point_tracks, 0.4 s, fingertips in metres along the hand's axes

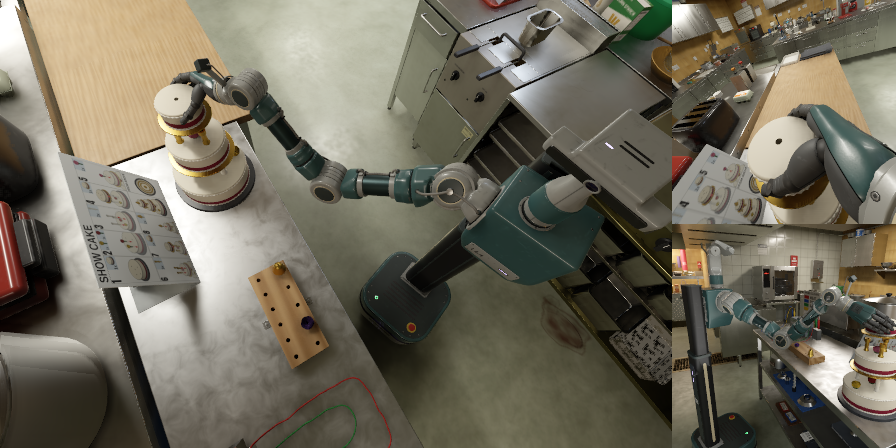R -406 -311 802, -81 48 34, -37 -87 33, 96, tips 15 -8 123, 20 112 119, 4 111 123, -13 109 121, -28 106 100. Base. Camera 1822, 8 -40 -91
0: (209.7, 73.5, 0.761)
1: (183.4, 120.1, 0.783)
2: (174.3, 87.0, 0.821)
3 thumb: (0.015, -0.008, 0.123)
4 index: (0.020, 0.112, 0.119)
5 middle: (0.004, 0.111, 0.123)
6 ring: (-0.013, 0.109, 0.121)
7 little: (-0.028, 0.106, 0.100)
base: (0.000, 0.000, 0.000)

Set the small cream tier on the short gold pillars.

0: (211.3, 77.4, 0.773)
1: (184.1, 121.9, 0.792)
2: (175.3, 91.0, 0.829)
3 thumb: (0.014, 0.010, 0.125)
4 index: (0.019, 0.103, 0.122)
5 middle: (0.005, 0.098, 0.125)
6 ring: (-0.013, 0.102, 0.122)
